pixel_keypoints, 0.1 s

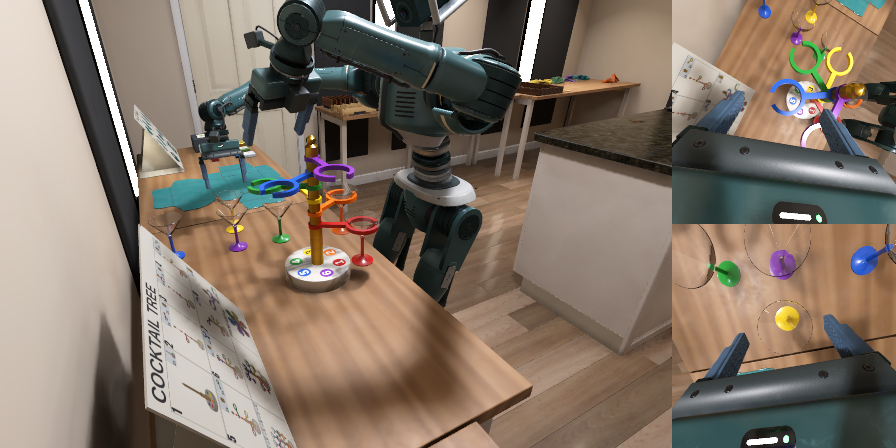R -334 -129 1147, 14 97 22, -90 22 -38, 100. L -112 -169 692, -30 61 73, 76 -31 58, 100. Base. Camera 566, -2 -89 -46

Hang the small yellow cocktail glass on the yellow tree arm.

R383382507411436507371447507 L452275500
